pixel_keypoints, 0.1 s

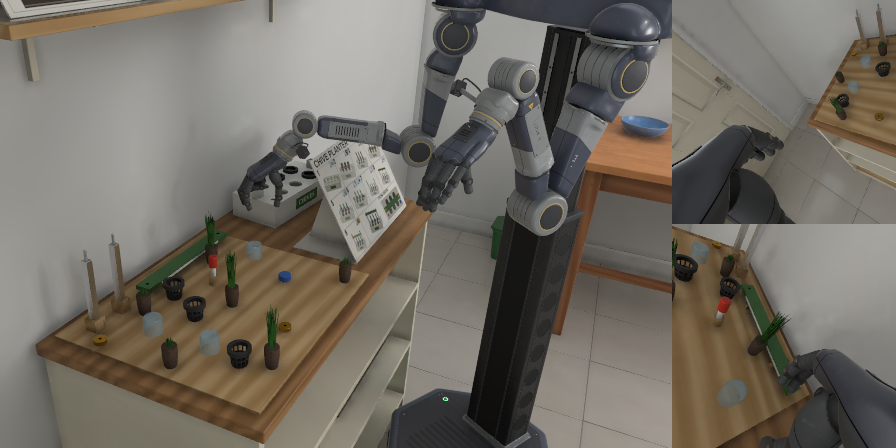R -194 -55 1637, -4 89 45, -96 8 -26, 58, tips 15 10 124, 24 83 125, 7 83 125, -10 40 66, -21 39 60. L 203 -54 1141, -5 89 45, 81 -23 54, 96, tips 15 12 123, 21 -106 124, 4 -106 125, -13 -107 122, -28 -104 102. Base. Camera 835, 5 -89 -45

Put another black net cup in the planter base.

R425409497438471496412473498t500500500i500500500m500500500r500500500l500499500 L617362500 B500500500
